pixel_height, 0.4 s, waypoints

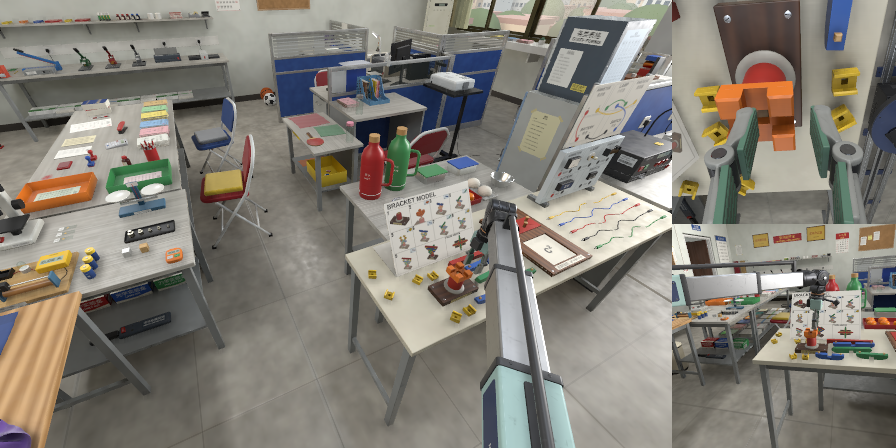R 482 773 726, -9 100 -4, 39 0 -92, 38. Base. Camera 926, 0 63 78, 100 0 0

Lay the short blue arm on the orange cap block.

R487269143523502444501 B500500500
